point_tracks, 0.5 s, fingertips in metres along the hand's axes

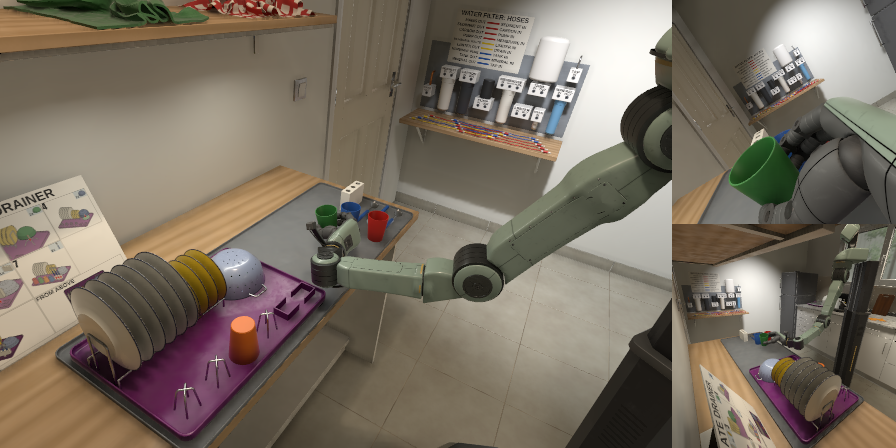R -19 0 1226, -43 -21 88, 88 -34 34, 50, tips 20 21 148, 31 91 150, 8 89 150, -14 50 71. Base. Camera 726, 9 -85 -52
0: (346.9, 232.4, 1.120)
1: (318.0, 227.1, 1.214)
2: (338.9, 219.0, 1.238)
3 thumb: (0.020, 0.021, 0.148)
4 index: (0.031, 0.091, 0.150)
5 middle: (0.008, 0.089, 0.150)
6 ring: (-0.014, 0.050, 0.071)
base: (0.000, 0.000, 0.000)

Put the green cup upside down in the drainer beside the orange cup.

0: (331.2, 240.4, 1.007)
1: (302.1, 243.9, 1.102)
2: (311.4, 225.4, 1.112)
3 thumb: (0.020, 0.033, 0.147)
4 index: (0.030, 0.084, 0.149)
5 middle: (0.008, 0.082, 0.148)
6 ring: (-0.014, 0.051, 0.068)
